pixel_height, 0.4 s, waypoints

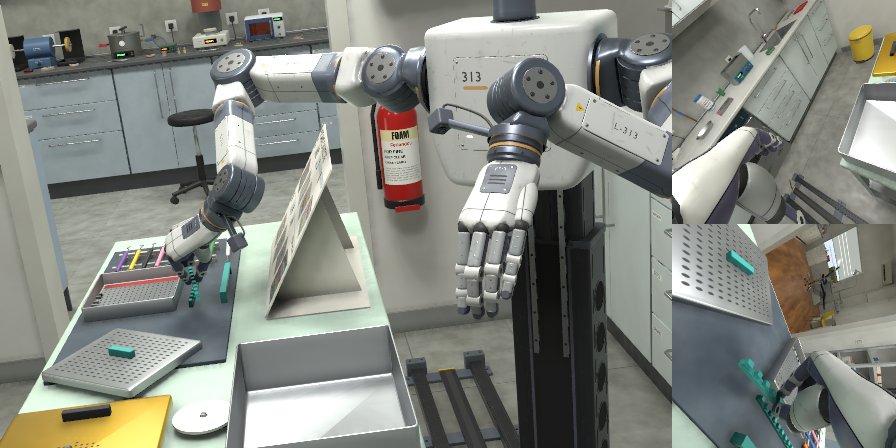R -332 557 1555, -10 86 49, -98 0 -19, 0, tips 15 37 125, 16 55 126, 7 44 65, -9 40 59, -20 38 54. L 131 383 940, 0 100 0, 52 0 86, 96, tips 15 12 123, 21 -106 124, 4 -106 125, -13 -107 122, -28 -104 102. Base. Camera 631, -3 30 95, 99 11 0

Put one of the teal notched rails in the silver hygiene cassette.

R164277073500443499500t501510497i502489497m500500500r500500500l501500500 L488284248 B500500500
